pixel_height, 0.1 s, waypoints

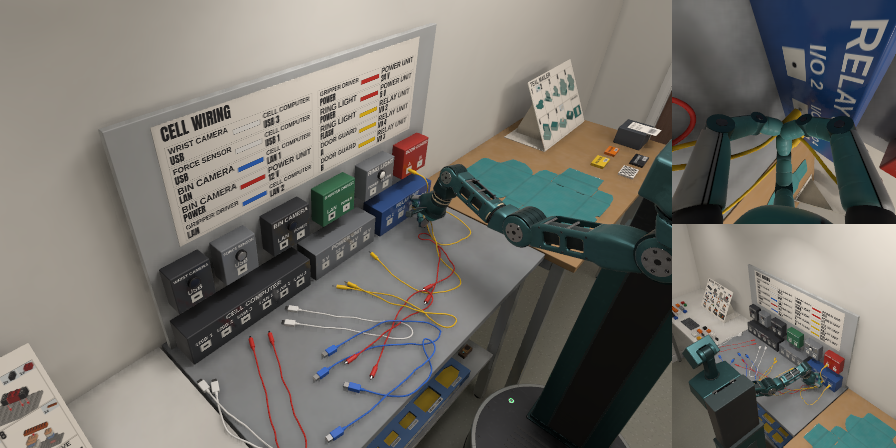R 293 936 1299, -21 68 70, 17 -68 72, 0, tips 0 -10 138, 4 2 134, -9 5 139. Base. Camera 976, 1 61 79, 100 -1 0

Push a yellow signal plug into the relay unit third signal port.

R416208041501500501499t500515489i488493488m520488481 B499500501
